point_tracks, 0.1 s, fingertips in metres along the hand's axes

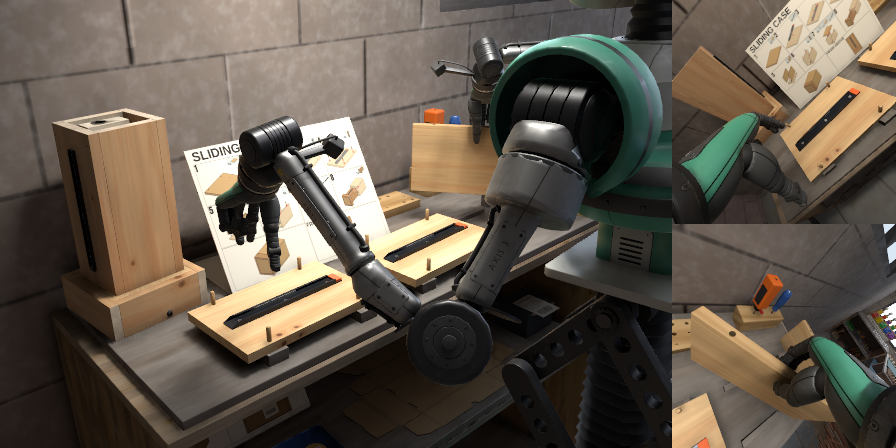R 325 -203 1500, 3 92 39, 22 -39 89, 12, tips 15 35 124, 24 62 125, 6 62 125, -10 42 56, -22 42 51. L -117 38 992, 2 92 38, 49 32 -81, 96, tips 15 12 123, 24 -105 124, 7 -106 126, -10 -40 66, -21 -39 59. Base. Camera 1454, -3 -92 -38
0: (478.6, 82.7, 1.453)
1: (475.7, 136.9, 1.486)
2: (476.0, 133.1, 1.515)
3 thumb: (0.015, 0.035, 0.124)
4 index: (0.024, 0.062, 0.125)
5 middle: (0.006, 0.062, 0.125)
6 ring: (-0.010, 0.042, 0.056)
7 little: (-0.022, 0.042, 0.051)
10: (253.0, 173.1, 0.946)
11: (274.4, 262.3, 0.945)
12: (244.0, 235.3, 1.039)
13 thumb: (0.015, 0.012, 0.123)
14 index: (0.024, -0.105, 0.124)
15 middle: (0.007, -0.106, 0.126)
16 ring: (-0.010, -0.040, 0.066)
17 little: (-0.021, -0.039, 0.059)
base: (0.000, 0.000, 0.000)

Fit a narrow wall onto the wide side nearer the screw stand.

0: (466.6, 84.1, 1.433)
1: (464.5, 138.3, 1.471)
2: (463.4, 135.9, 1.489)
3 thumb: (0.016, 0.051, 0.119)
4 index: (0.022, 0.054, 0.122)
5 middle: (0.006, 0.054, 0.121)
6 ring: (-0.011, 0.043, 0.056)
7 little: (-0.021, 0.041, 0.052)
10: (253.0, 173.3, 0.945)
11: (274.5, 262.5, 0.945)
12: (244.0, 235.4, 1.038)
14 index: (0.023, -0.106, 0.125)
